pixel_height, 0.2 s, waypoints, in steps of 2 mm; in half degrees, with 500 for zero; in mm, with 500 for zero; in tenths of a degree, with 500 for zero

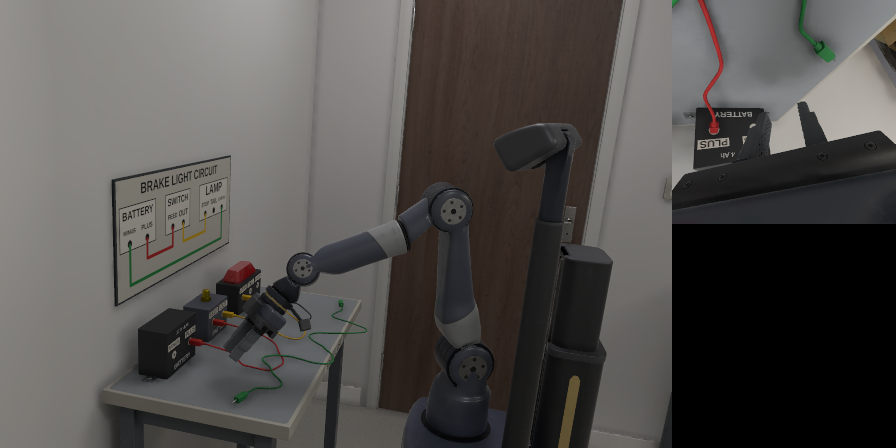R -182 533 1085, -61 74 -29, 43 0 -90, 36. Base. Camera 1461, 1 22 97, 100 -7 0

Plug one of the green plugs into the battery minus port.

R237355463500481500500 B500500500
